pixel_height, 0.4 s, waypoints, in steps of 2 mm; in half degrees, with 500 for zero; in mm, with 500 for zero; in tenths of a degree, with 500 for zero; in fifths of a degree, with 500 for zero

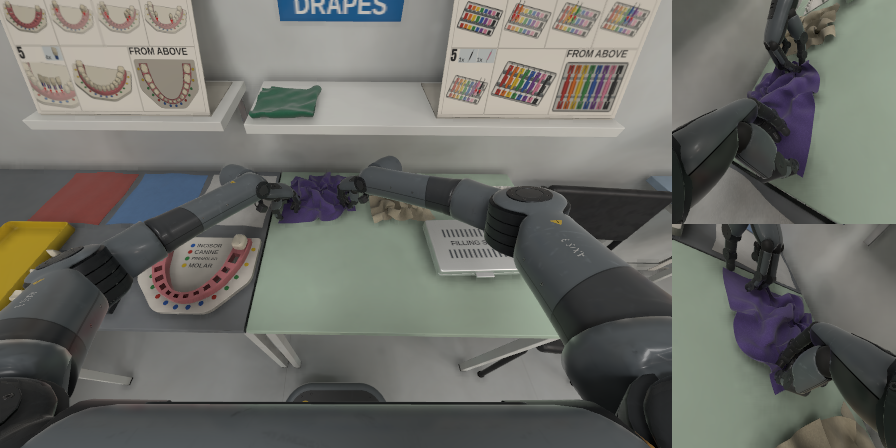R 42 626 573, 0 100 1, -76 -1 65, 0, tips 17 40 122, 24 56 124, 6 56 123, -14 43 56. L -162 621 534, 1 100 -1, -73 0 -68, 38, tips 17 -20 123, 26 -75 125, 6 -74 125, -13 -40 67. Base. Head 0 52. Camera 1421, 0 79 62, 100 0 0

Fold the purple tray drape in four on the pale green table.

R347204396500500500500t501510497i500495498m500495498r500500500 L287212398500500500502t500501500i500499500m500499500r500500500 B500500500
